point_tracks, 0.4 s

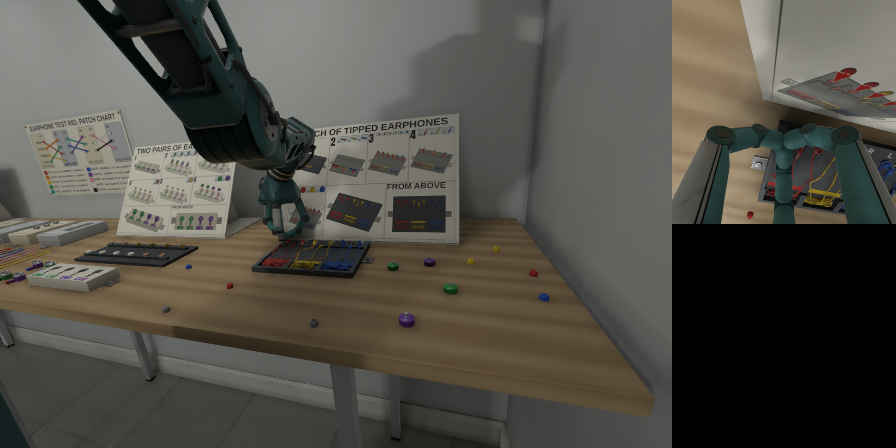R -118 37 721, 10 95 30, 83 9 -55, 0, tips 0 -8 136, 7 4 136, -7 4 136. Base. Camera 255, -10 -95 -30
0: (278.1, 189.2, 0.685)
1: (282.7, 237.8, 0.727)
2: (288.9, 238.8, 0.716)
3: (0.000, -0.008, 0.136)
4: (0.007, 0.004, 0.136)
5: (-0.007, 0.004, 0.136)
base: (0.000, 0.000, 0.000)

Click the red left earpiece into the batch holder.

0: (280.1, 190.3, 0.675)
1: (284.7, 239.5, 0.716)
2: (291.0, 240.5, 0.705)
3: (0.000, -0.006, 0.135)
4: (0.005, 0.002, 0.135)
5: (-0.005, 0.003, 0.135)
